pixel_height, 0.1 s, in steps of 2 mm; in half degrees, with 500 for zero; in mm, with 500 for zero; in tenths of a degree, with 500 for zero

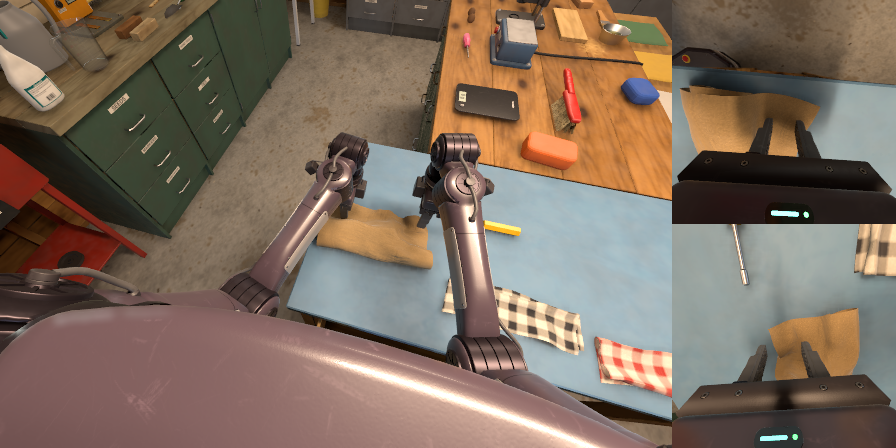R 218 572 372, 0 100 0, -27 0 -96, 49. L 27 621 424, 0 100 0, 28 0 96, 32. Base. Camera 1517, 0 86 52, 100 0 0

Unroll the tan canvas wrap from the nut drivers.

R422214471500500500500 L345207448 B500500500
